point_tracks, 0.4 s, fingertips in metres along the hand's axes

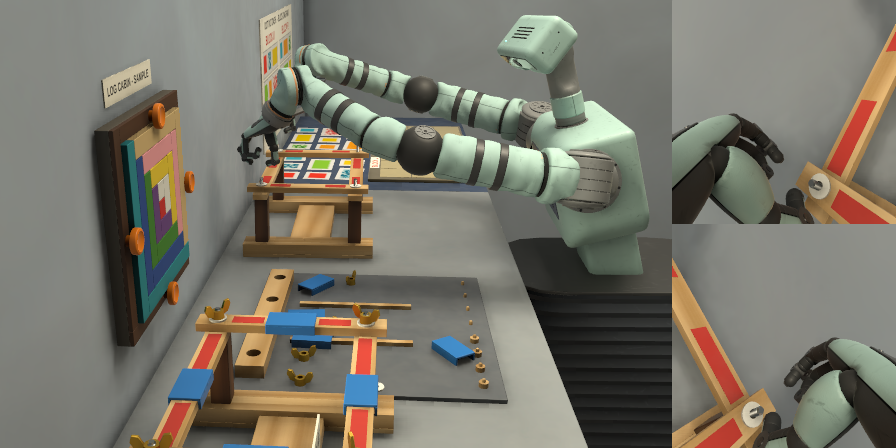R -145 -221 1904, 0 94 33, -96 9 -26, 19, tips 14 18 91, 14 61 92, 5 37 62. L -161 -121 1621, 1 94 34, 91 13 -38, 18, tips 13 -18 90, 14 -61 92, 5 -37 62. Base. Camera 625, 0 -94 -33
0: (274.9, 85.1, 1.865)
1: (284.0, 133.3, 1.909)
2: (268.6, 134.3, 1.899)
3 thumb: (0.014, 0.018, 0.091)
4 index: (0.014, 0.061, 0.092)
5 middle: (0.005, 0.037, 0.062)
10: (256.0, 108.8, 1.581)
11: (266.5, 166.3, 1.614)
12: (250.5, 164.4, 1.629)
13 thumb: (0.013, -0.018, 0.090)
14 index: (0.014, -0.061, 0.092)
15 middle: (0.005, -0.037, 0.062)
base: (0.000, 0.000, 0.000)

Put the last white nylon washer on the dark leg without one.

0: (274.6, 81.6, 1.862)
1: (283.8, 129.9, 1.907)
2: (268.3, 130.9, 1.897)
10: (255.5, 104.6, 1.579)
11: (266.1, 162.2, 1.611)
12: (249.9, 160.4, 1.626)
